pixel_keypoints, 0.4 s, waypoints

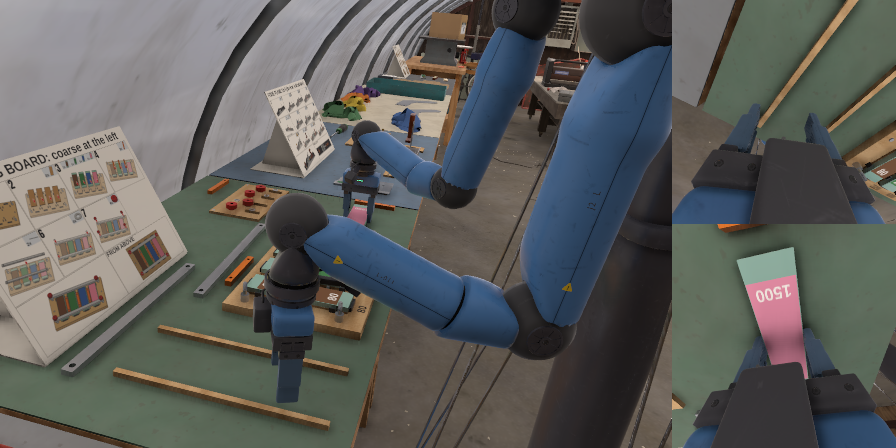R 59 -23 1418, -9 92 38, 97 16 -17, 53. L -70 205 709, -10 92 38, -19 -40 90, 66. Base. Camera 530, 9 -92 -38

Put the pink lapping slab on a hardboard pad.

R527407484510467486533473489 L454609500 B500500500
